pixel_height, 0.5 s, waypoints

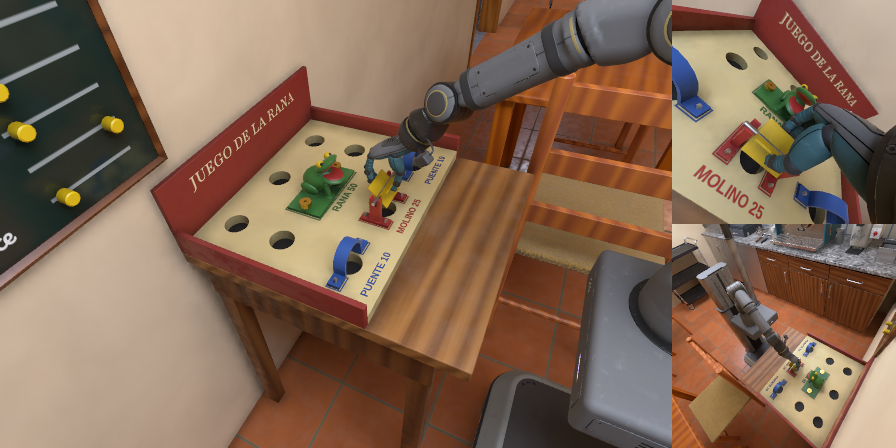R 55 531 639, -1 100 -3, -87 0 48, 25, tips 13 19 104, 18 58 105, 3 56 105. Base. Camera 623, -5 70 71, 100 8 0

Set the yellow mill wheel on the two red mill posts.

R383184087500500500484t501512497i499491498m500497499 B500500500
